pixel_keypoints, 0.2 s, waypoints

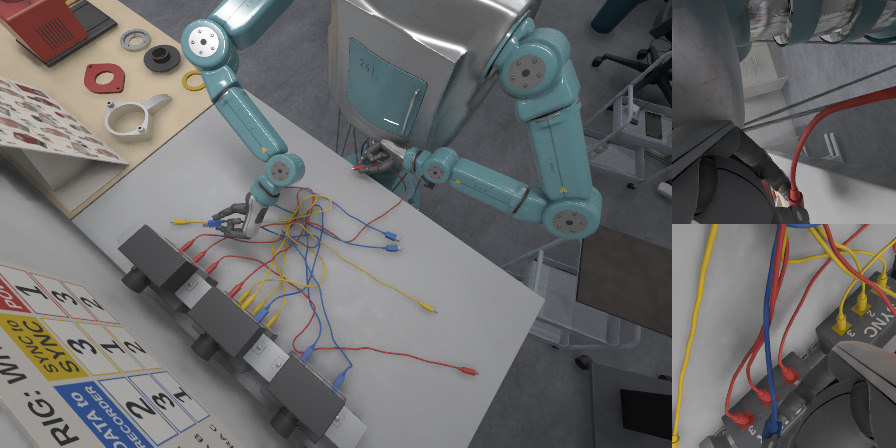R -275 -2 756, -95 6 29, 11 98 14, 3, tips 12 33 125, 17 56 126, 7 45 63. L 72 -161 891, -84 36 41, 22 91 -35, 1, tips 16 -37 124, 17 -59 125, 6 -45 63. Base. Camera 809, 4 -37 -93

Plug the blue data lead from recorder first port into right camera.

R431494491381497471383505475t505523492i504477490m500500500 L564383499526415501524410498t501492497i501508497m501501500 B500500500
